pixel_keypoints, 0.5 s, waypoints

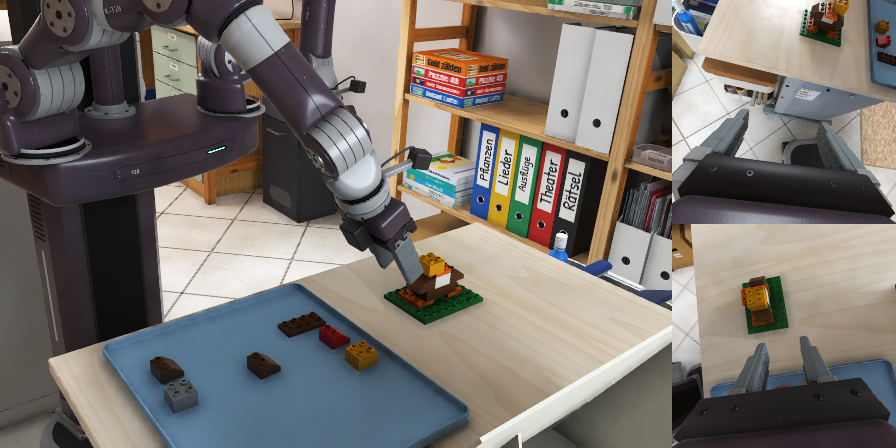R 88 55 924, 38 68 63, 59 34 -73, 44. L 25 -111 1305, 32 94 -15, -79 17 -59, 94. Base. Camera 537, 4 -91 -41

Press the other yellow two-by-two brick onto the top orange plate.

R491553441514624447543656444 L493332500489420500534410500 B500500500
